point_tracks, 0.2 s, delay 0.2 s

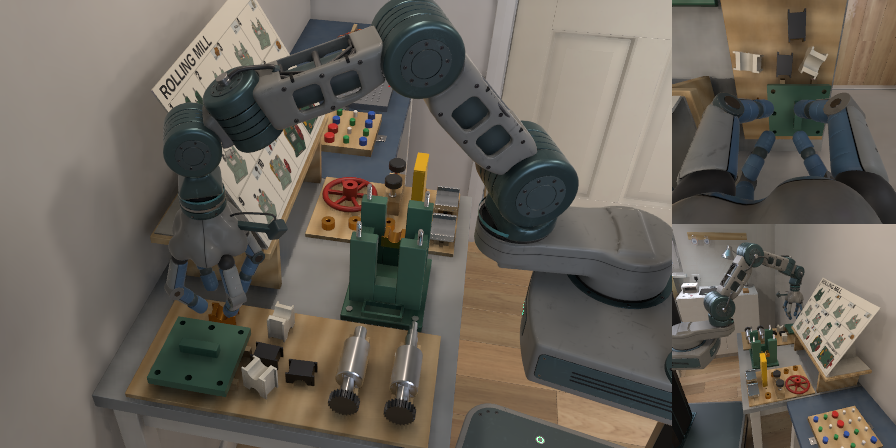R -168 101 1005, 2 77 63, -83 36 -42, 42, tips 0 -31 158, 30 0 157, 0 30 157, -30 0 158. Base. Camera 849, 0 -77 -63
0: (207.4, 228.6, 0.929)
1: (238.1, 284.0, 1.018)
2: (199.3, 301.4, 0.992)
3: (0.000, -0.031, 0.158)
4: (0.030, 0.000, 0.157)
5: (0.000, 0.030, 0.157)
6: (-0.030, 0.000, 0.158)
base: (0.000, 0.000, 0.000)

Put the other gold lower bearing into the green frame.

0: (184.5, 264.1, 0.941)
1: (214.8, 315.8, 1.030)
2: (175.9, 333.3, 1.004)
5: (0.000, 0.031, 0.157)
6: (-0.030, 0.000, 0.157)
